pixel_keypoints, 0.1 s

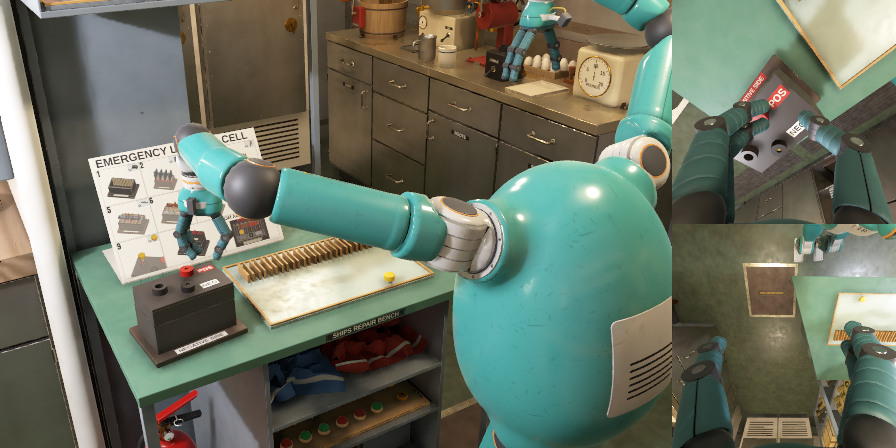R 439 -346 1546, 1 90 44, -84 25 -49, 126, tips 0 -75 146, 12 74 147, -12 74 147. L -265 56 1413, 2 90 44, 96 11 -26, 32, tips 0 25 145, 12 -24 147, -12 -24 146. Base. Camera 843, -1 -89 -45

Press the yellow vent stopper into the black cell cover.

R701185500 L390456512407538510383532514t500500499i500499500m500500500 B500500500
